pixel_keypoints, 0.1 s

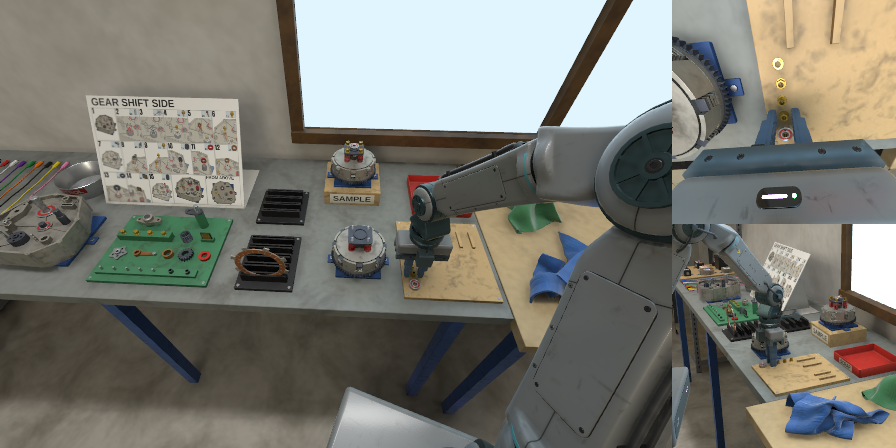R 184 113 713, 0 70 72, 100 4 -3, 21. Base. Head 21 46. Camera 617, 0 -69 -72

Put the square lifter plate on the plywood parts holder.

R588516492568567493586568493 E499500
